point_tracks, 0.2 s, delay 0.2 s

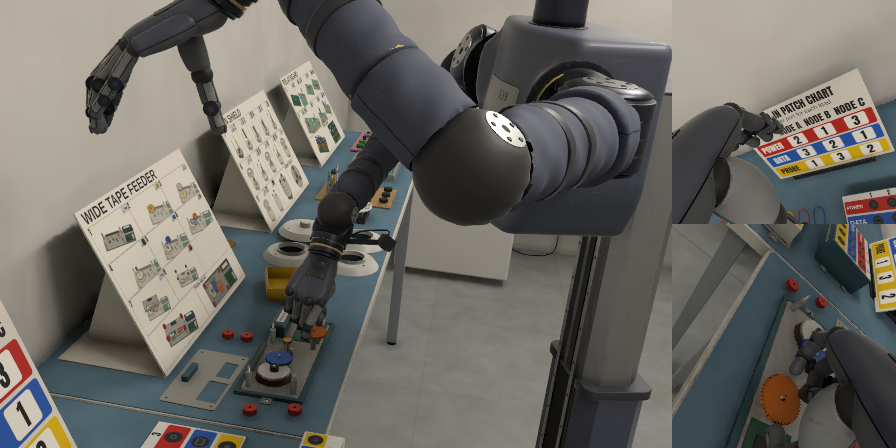R -41 194 1380, -16 92 36, -26 31 -91, 32, tips 15 15 108, 16 79 108, 6 44 73, -10 40 63, -22 39 57. L -182 -107 815, -7 93 35, 99 3 12, 96, tips 15 12 123, 21 -106 124, 4 -106 125, -13 -107 122, -28 -104 102. Base. Camera 699, 7 -93 -35
0: (321.8, 272.1, 1.336)
1: (315.7, 326.8, 1.403)
2: (307.1, 339.9, 1.356)
3: (0.015, 0.015, 0.108)
4: (0.016, 0.079, 0.108)
5: (0.006, 0.044, 0.073)
6: (-0.010, 0.040, 0.063)
7: (-0.022, 0.039, 0.057)
10: (159.1, 0.5, 0.773)
11: (216.2, 122.6, 0.822)
12: (102.4, 117.3, 0.808)
13: (0.015, 0.012, 0.123)
14: (0.021, -0.106, 0.124)
15: (0.004, -0.106, 0.125)
16: (-0.013, -0.107, 0.122)
17: (-0.028, -0.104, 0.102)
base: (0.000, 0.000, 0.000)

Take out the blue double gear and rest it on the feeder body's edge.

0: (319.8, 261.5, 1.330)
1: (316.1, 317.2, 1.397)
2: (307.5, 330.2, 1.350)
3: (0.015, 0.014, 0.108)
4: (0.015, 0.079, 0.108)
5: (0.006, 0.044, 0.074)
6: (-0.010, 0.040, 0.066)
7: (-0.021, 0.039, 0.059)
10: (159.5, 0.6, 0.773)
11: (216.3, 122.7, 0.822)
12: (102.4, 117.2, 0.808)
